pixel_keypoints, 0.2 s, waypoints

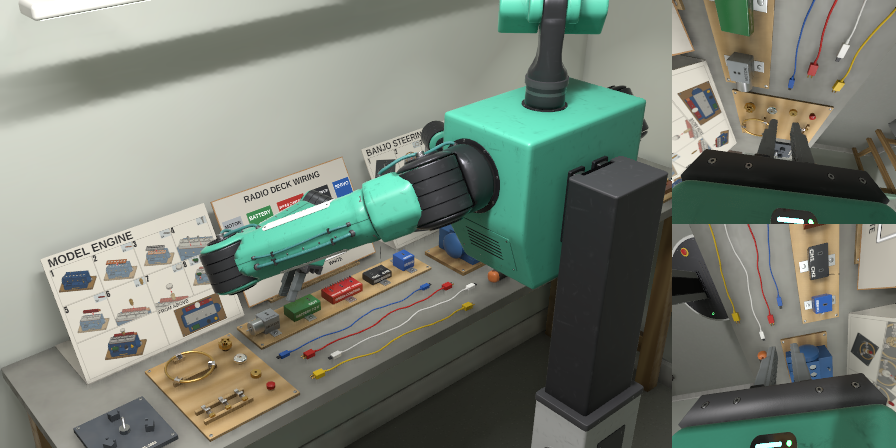R 262 -28 2124, 7 86 51, -60 -37 71, 20. L -110 159 1903, -34 92 18, 62 37 -70, 20. Base. Camera 1202, -3 -88 -48

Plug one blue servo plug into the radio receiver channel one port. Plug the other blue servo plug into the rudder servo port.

R591437496602497500592489500 L472542507456619503446608503 B500500500
